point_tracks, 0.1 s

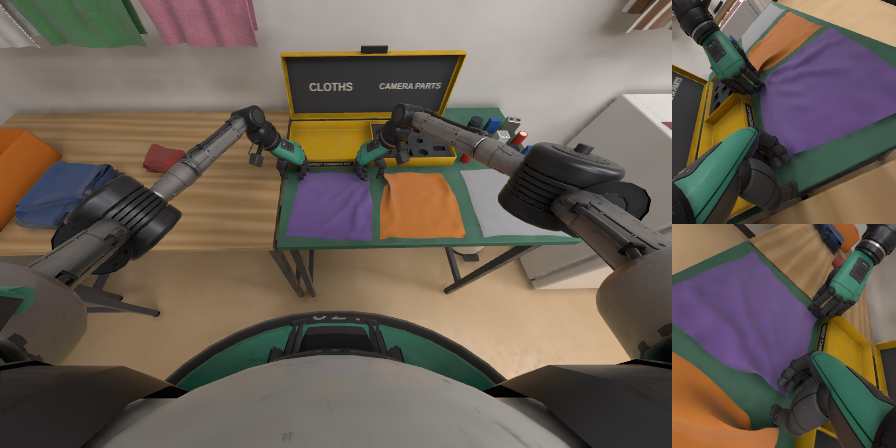R 114 -153 719, 23 43 87, -97 3 24, 26, tips 15 26 124, 21 67 125, 4 67 125, -12 67 122, -28 69 109. L -140 -153 720, -18 43 88, -98 2 -21, 25, tips 15 -26 124, 21 -67 126, 4 -67 125, -13 -68 121, -26 -69 109. Base. Head 0 57. Camera 567, 0 -50 -87
0: (366.6, 148.1, 0.615)
1: (377.9, 174.6, 0.714)
2: (363.5, 175.8, 0.725)
3: (0.015, 0.026, 0.124)
4: (0.021, 0.067, 0.125)
5: (0.004, 0.067, 0.125)
6: (-0.012, 0.067, 0.122)
7: (-0.028, 0.069, 0.109)
10: (291.7, 148.1, 0.613)
11: (284.2, 175.1, 0.715)
12: (298.6, 175.4, 0.724)
13: (0.015, -0.026, 0.124)
14: (0.021, -0.067, 0.126)
15: (0.004, -0.067, 0.125)
16: (-0.013, -0.068, 0.121)
17: (-0.026, -0.069, 0.109)
base: (0.000, 0.000, 0.000)
head: (-0.002, 0.998)

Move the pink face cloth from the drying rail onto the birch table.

0: (367.7, 147.9, 0.616)
1: (379.6, 174.1, 0.714)
2: (365.3, 175.5, 0.725)
7: (-0.028, 0.070, 0.109)
10: (288.3, 147.9, 0.615)
11: (281.2, 175.1, 0.716)
12: (295.5, 175.3, 0.726)
13: (0.015, -0.027, 0.124)
14: (0.021, -0.067, 0.125)
15: (0.004, -0.066, 0.125)
17: (-0.030, -0.068, 0.109)
head: (0.001, 0.998)
